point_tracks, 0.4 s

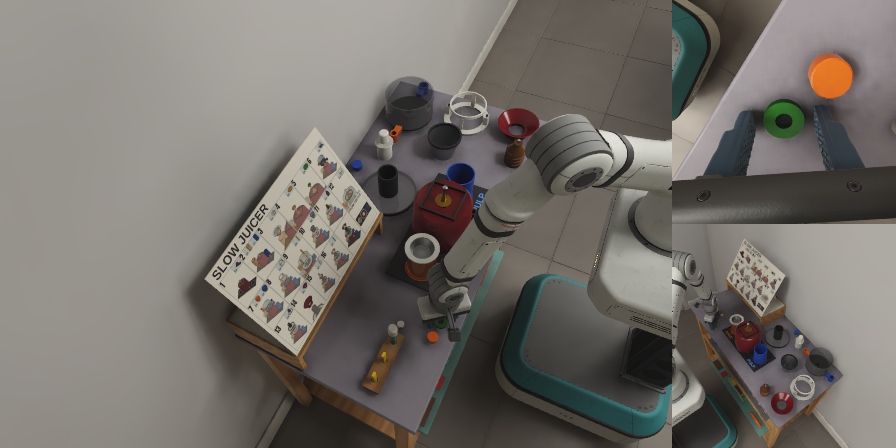R 256 235 1198, 12 52 84, -97 23 0, 46. Camera 1177, -12 -53 -84
0: (443.2, 300.4, 1.096)
1: (453.3, 316.4, 1.198)
2: (426.8, 322.7, 1.198)

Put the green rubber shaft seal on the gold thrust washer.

0: (443.7, 300.5, 1.099)
1: (452.7, 316.8, 1.201)
2: (427.5, 322.8, 1.200)
